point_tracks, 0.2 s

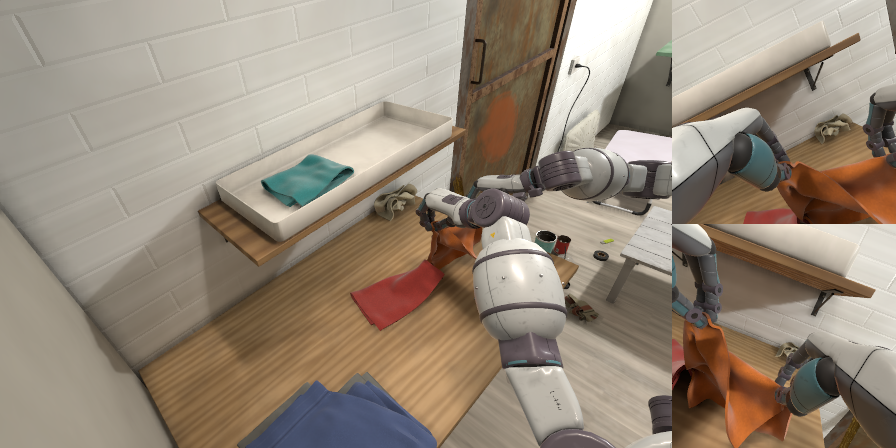R 413 -25 1106, -24 76 61, -65 -59 47, 0, tips 26 53 151, 33 73 155, 5 65 153. L 264 1 994, -4 51 86, 65 67 -36, 0, tips 21 -52 152, 25 -71 155, 5 -63 152. Base. Camera 844, -11 -78 -61
0: (494.5, 181.1, 1.032)
1: (477.2, 216.4, 1.101)
2: (471.6, 212.5, 1.110)
3: (0.026, 0.053, 0.151)
4: (0.033, 0.073, 0.155)
5: (0.005, 0.065, 0.153)
10: (447.4, 197.9, 0.891)
11: (436.8, 225.9, 0.990)
12: (431.1, 220.9, 0.998)
13: (0.021, -0.052, 0.152)
14: (0.025, -0.071, 0.155)
15: (0.005, -0.063, 0.152)
base: (0.000, 0.000, 0.000)

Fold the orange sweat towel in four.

0: (493.0, 181.5, 1.038)
1: (476.4, 216.9, 1.106)
2: (470.8, 213.2, 1.115)
3: (0.025, 0.079, 0.139)
4: (0.029, 0.049, 0.145)
5: (0.007, 0.059, 0.149)
10: (444.3, 198.9, 0.904)
11: (434.3, 226.6, 1.003)
12: (428.8, 221.7, 1.010)
13: (0.026, -0.082, 0.139)
14: (0.029, -0.047, 0.145)
15: (0.007, -0.057, 0.149)
